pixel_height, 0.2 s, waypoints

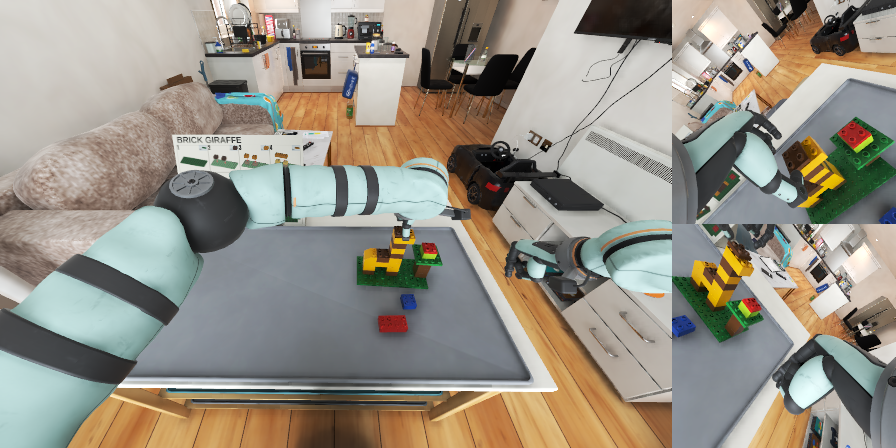R 359 394 271, 0 100 1, -10 -1 99, 0, tips 17 37 68, 14 40 104, 5 37 62. L 154 367 381, 6 100 1, -6 2 -100, 33, tips 13 -8 93, 13 -71 93, 5 -36 59. Base. Head 0 31. Camera 553, 0 68 73, 100 0 0

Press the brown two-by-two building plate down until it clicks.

R510273158t500500500i500501501m500500500 L403221203499500505503t500502502i500497502m500500503 B500500500
